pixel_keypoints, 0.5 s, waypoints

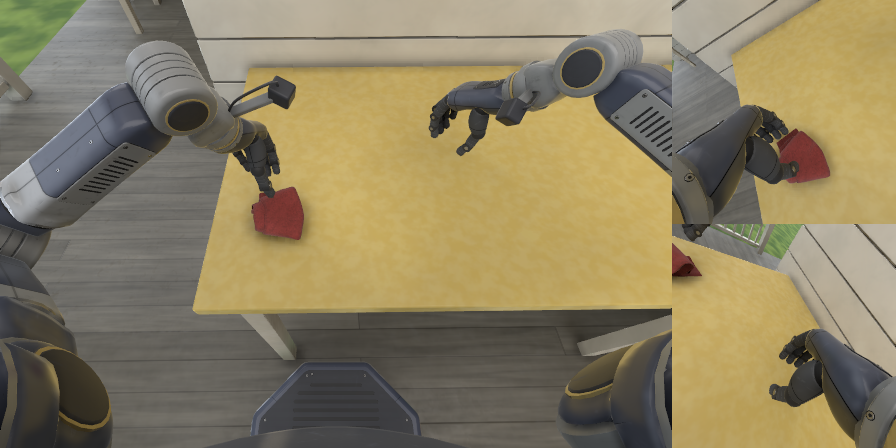R 215 -160 580, -5 48 87, -65 -68 34, 43, tips 15 18 125, 21 76 125, 4 76 126, -12 77 121, -28 78 109. L -113 -79 535, 21 68 71, 6 71 -70, 47, tips 15 -16 124, 21 -78 125, 4 -78 125, -13 -78 122, -27 -80 109. Base. Head 0 58. Camera 1312, 0 -53 -85

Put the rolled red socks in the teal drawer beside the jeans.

R640289500626389498598357502t500500500i500500500m500499500r500500500l500499500 L420388442440488500442432482t500506500i500495500m500495500r500495500l500495500 E499500
